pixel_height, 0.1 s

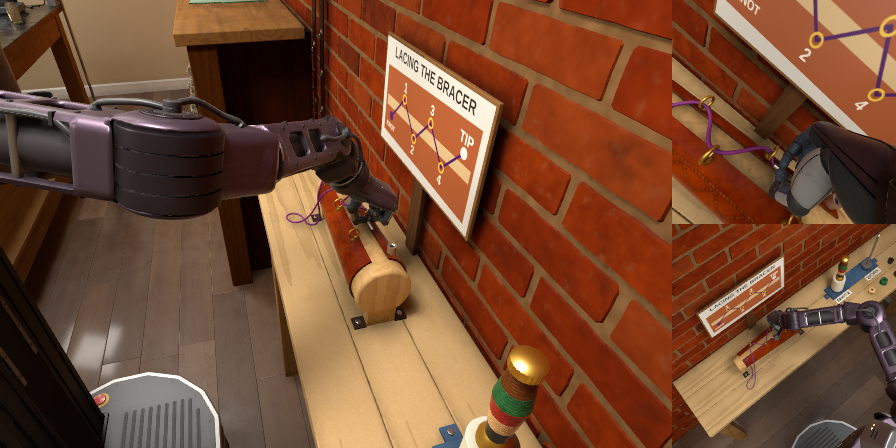R 62 448 595, -6 100 5, 96 5 29, 0, tips 16 30 90, 16 43 91, 5 38 53, -8 36 47, -18 35 43. Base. Camera 568, 0 60 80, 100 -1 0

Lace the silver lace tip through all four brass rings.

Rt501503498i500498499m500500500r500500501l501499500 B500500500
